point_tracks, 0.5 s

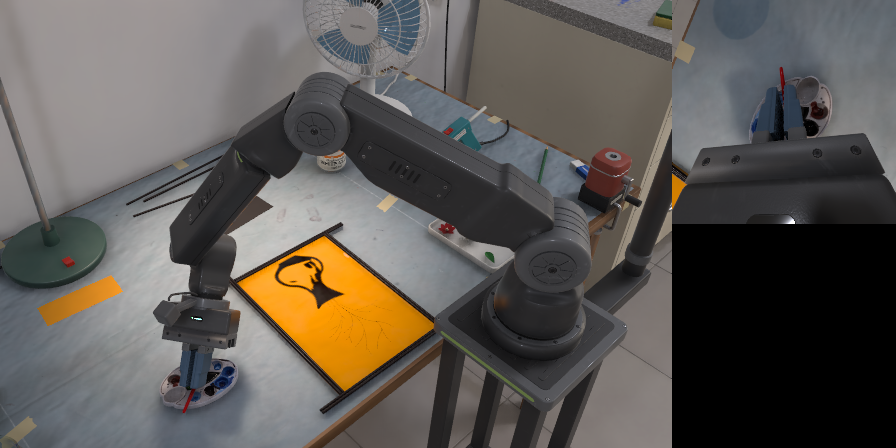R -206 222 1017, -15 99 -8, -98 -13 16, 5. Camera 861, 0 -77 -64
0: (205.8, 294.1, 1.026)
1: (200.9, 378.2, 1.015)
2: (184.3, 375.3, 1.019)

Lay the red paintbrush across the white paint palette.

0: (206.2, 295.5, 1.028)
1: (206.1, 380.3, 1.016)
2: (180.1, 375.7, 1.022)
